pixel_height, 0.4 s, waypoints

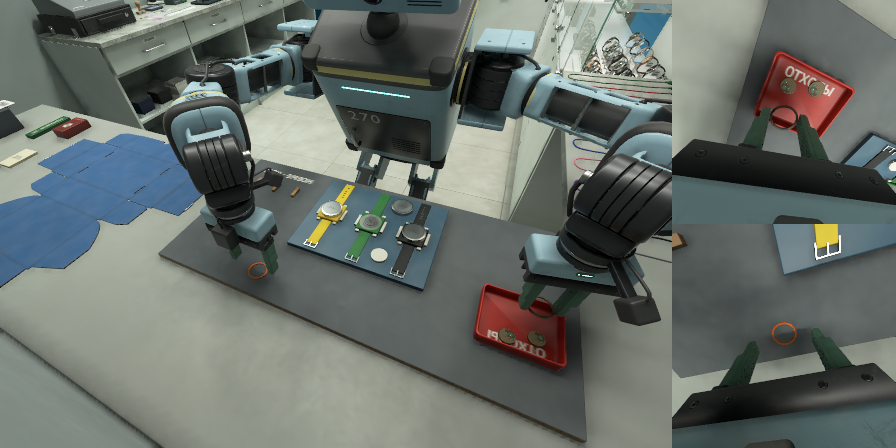R -176 443 353, -1 100 0, 90 0 -45, 74. L 286 429 239, 0 100 0, -97 0 24, 38. Base. Camera 493, -4 71 70, 100 5 0

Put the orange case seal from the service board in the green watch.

R252258050500500500496 L542302064500500500499 B500500500
